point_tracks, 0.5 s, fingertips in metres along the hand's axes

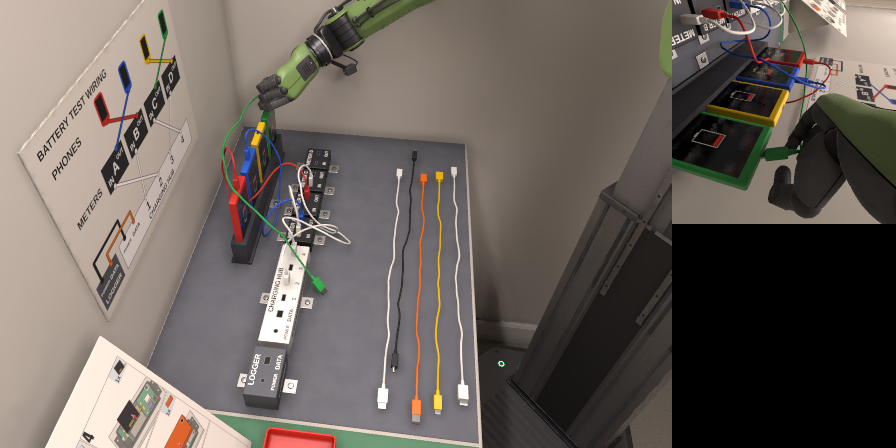R -155 -255 1131, -85 25 46, -17 71 -68, 7, tips 17 31 106, 18 62 108, 7 43 74, -10 40 66. Base. Camera 824, 0 -69 -73
0: (307.7, 76.1, 1.075)
1: (260.6, 94.2, 1.140)
2: (257.2, 101.5, 1.122)
3 thumb: (0.017, 0.031, 0.106)
4 index: (0.018, 0.062, 0.108)
5 middle: (0.007, 0.043, 0.074)
6 ring: (-0.010, 0.040, 0.066)
base: (0.000, 0.000, 0.000)

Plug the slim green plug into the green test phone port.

0: (309.7, 80.0, 1.079)
1: (261.7, 97.0, 1.142)
2: (258.5, 104.1, 1.124)
3 thumb: (0.017, 0.032, 0.107)
4 index: (0.018, 0.060, 0.106)
5 middle: (0.006, 0.043, 0.075)
6 ring: (-0.010, 0.040, 0.065)
